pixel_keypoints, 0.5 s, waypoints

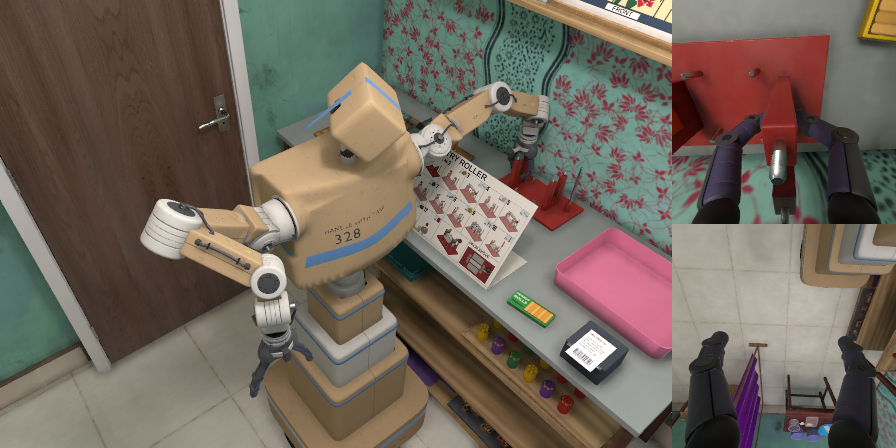R -121 336 1263, 1 72 69, 80 -42 42, 126, tips 0 -74 146, 0 74 147. L 658 -182 2020, 3 73 69, -58 -55 60, 17, tips 0 17 145, 0 -17 146. Base. Camera 1345, -2 -72 -69

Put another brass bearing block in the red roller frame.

R441676500 L688383500674417504688430496t500514500i500487500 B500500500
